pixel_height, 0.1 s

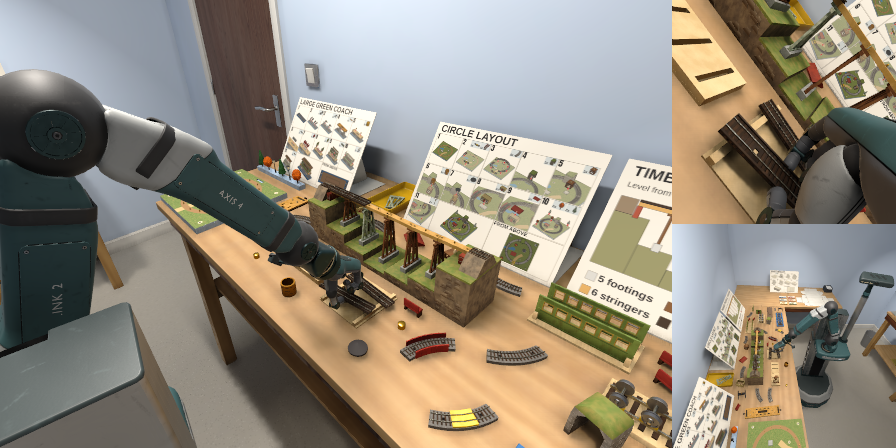R -9 540 592, 8 99 -7, 65 0 76, 10, tips 18 28 106, 18 64 108, 7 43 67. Base. Camera 562, -3 51 86, 100 7 0

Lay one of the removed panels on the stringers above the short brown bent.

R355289048500502500490t500504498i501493498m500500497 B500500500
